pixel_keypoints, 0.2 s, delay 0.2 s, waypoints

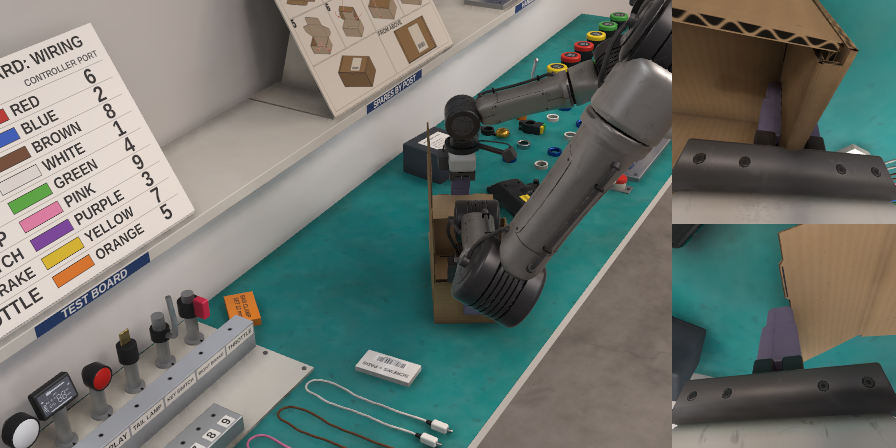R 265 -74 2000, 5 82 57, -3 57 -82, 0. L 246 143 1663, 5 86 51, -5 51 -86, 9. Base. Camera 1816, -5 -86 -51

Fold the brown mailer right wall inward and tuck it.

R625360494624435493626450473 L642544502641634503639622500 B500500500
